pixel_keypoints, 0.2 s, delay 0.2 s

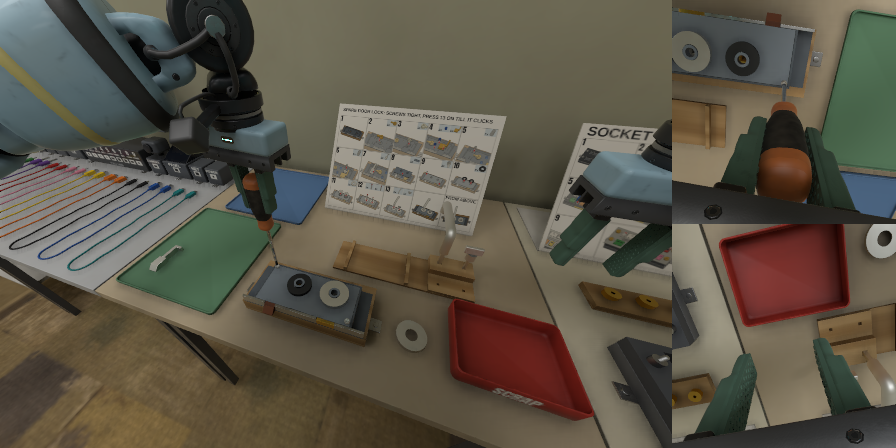R 310 43 273, 0 76 65, -95 -20 23, 46. L -121 -35 356, 0 76 65, -92 -25 30, 29. Base. Camera 418, 0 -76 -65

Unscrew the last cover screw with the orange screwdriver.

R851415499787561497717540501 L403354513421466505427474514 B500500500
